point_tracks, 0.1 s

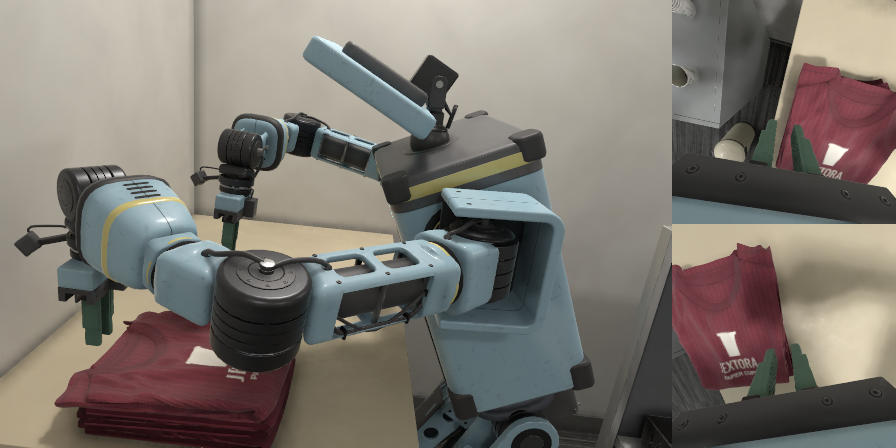R -222 51 1028, -16 96 23, 6 -22 97, 20. L -342 155 721, -12 94 31, 5 -31 95, 20. Base. Camera 617, 9 -95 -31
0: (234.2, 191.1, 1.000)
1: (224.7, 250.6, 1.009)
2: (229.9, 245.3, 1.048)
10: (95.5, 253.3, 0.684)
11: (105.1, 323.2, 0.740)
12: (91.0, 337.5, 0.702)
base: (0.000, 0.000, 0.000)

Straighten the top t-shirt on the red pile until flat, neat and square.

0: (219.7, 197.7, 0.994)
1: (210.1, 257.3, 1.005)
2: (216.0, 251.4, 1.044)
10: (97.8, 260.4, 0.702)
11: (106.6, 327.9, 0.759)
12: (92.8, 342.1, 0.720)
